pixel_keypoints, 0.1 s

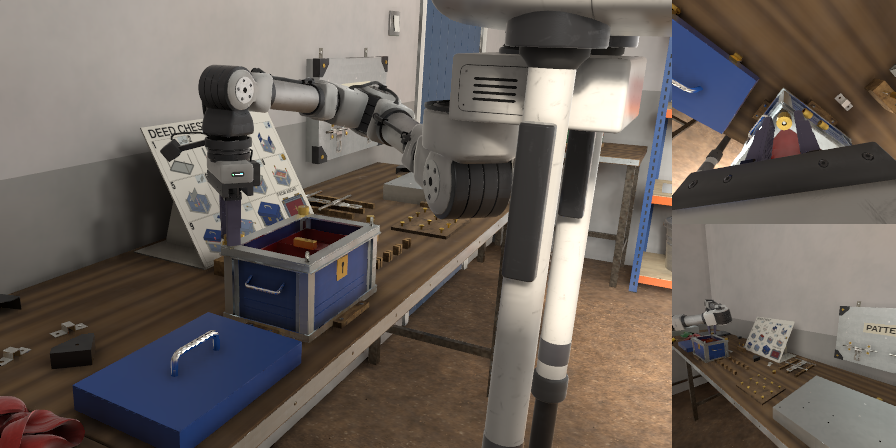R -164 16 997, -2 96 28, -37 -27 89, 29. Base. Camera 445, 2 -96 -28

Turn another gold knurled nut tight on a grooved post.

R393401500396516513393511487 B500500500
